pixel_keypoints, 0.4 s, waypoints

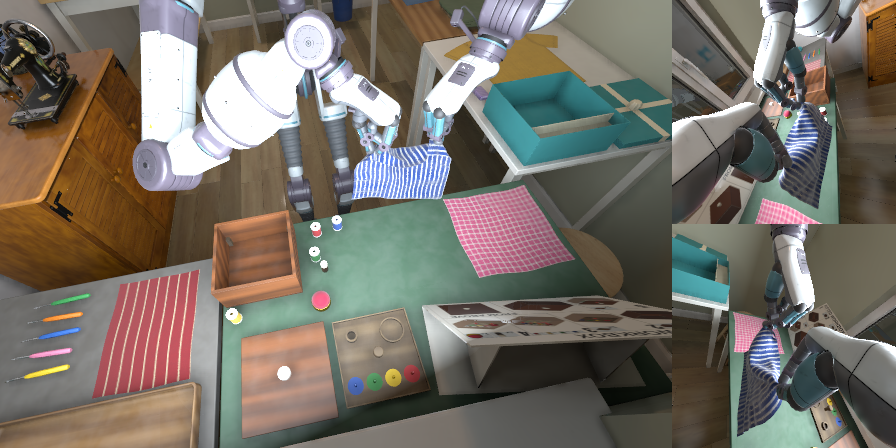R 87 -170 675, 7 56 82, 90 33 -30, 0, tips 20 49 151, 25 67 153, 9 56 78. L 226 -195 679, 8 56 83, 72 -61 34, 0, tips 13 -64 146, 28 -52 148, 8 -56 79. Base. Camera 745, -7 -56 -83

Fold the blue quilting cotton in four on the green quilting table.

R540311499t504519493i503482492m500500500 L611296500t511493497i501505497m500501501 B500500500
